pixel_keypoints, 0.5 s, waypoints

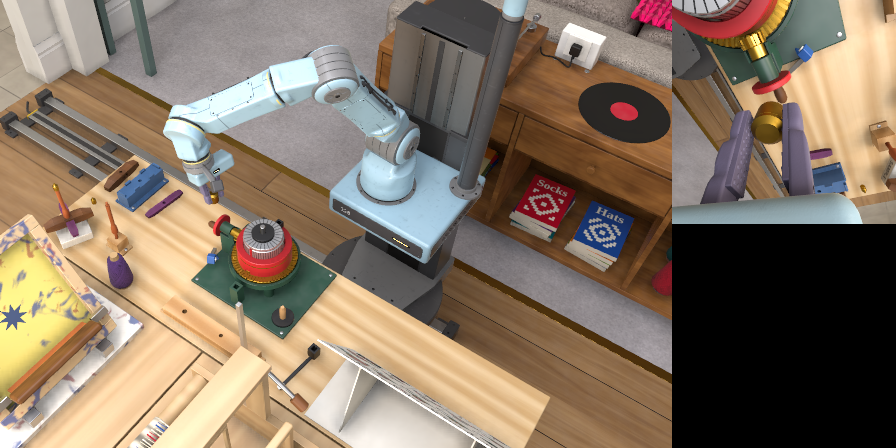R -291 -61 1594, 14 76 64, -70 53 -48, 23. Base. Camera 1423, 4 -63 -77

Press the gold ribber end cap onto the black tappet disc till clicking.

R408418478421482472413487481 B500499500
